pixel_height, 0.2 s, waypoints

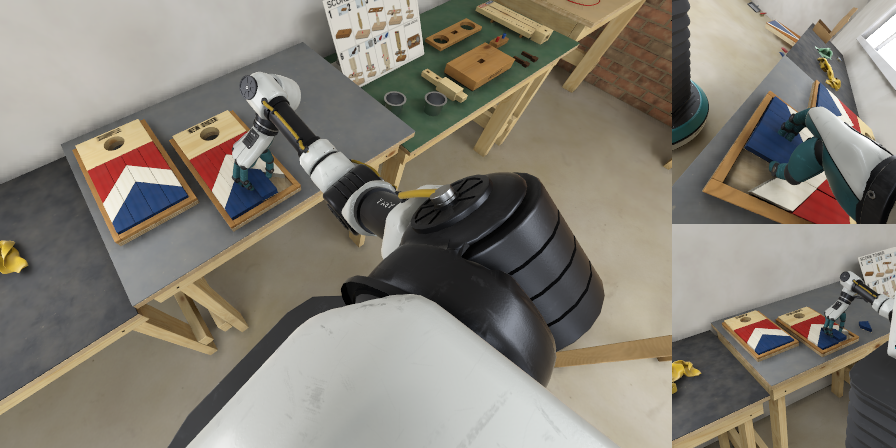R -198 622 486, -3 100 -3, -78 -4 -62, 40, tips 16 19 125, 24 74 125, 6 74 125, -10 43 56, -22 42 51. Base. Head -48 60. Camera 667, 0 87 49, 100 0 0

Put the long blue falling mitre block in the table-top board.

R259178042494500509485t501515498i498492498m500494498r500500500l500500500 B500500500
